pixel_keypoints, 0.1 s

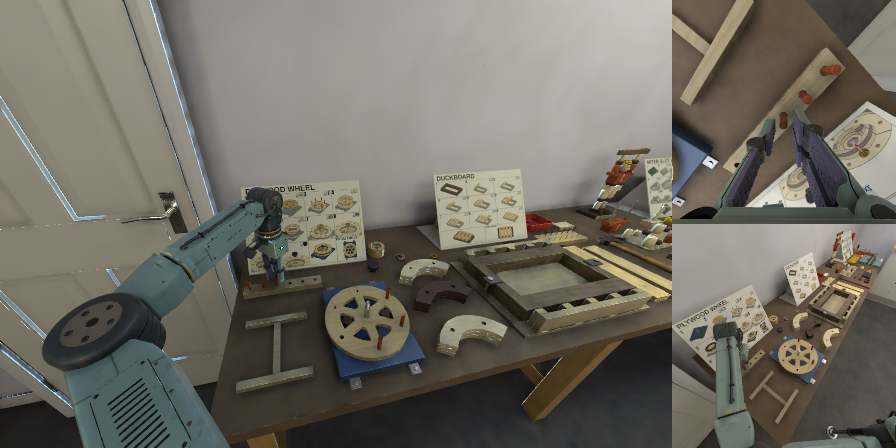R -182 157 692, 0 87 49, -79 -30 53, 22. Base. Camera 534, 0 -87 -49

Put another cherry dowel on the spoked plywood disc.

R435529506445582506436573506 B500500500
